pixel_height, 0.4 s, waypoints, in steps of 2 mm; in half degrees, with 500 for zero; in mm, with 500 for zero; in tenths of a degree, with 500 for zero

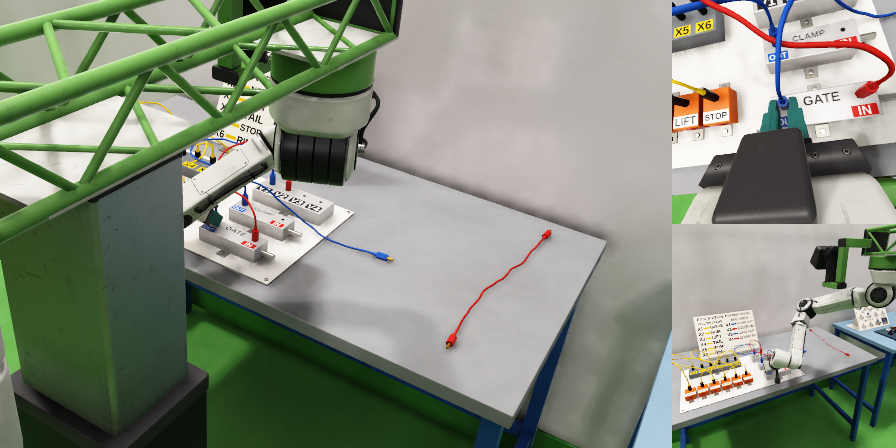R -205 899 1439, 37 69 62, 86 -1 -51, 15. Base. Camera 1813, 4 53 85, 100 -8 0

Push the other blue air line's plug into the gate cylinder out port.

R212217456500500500511 B500500500
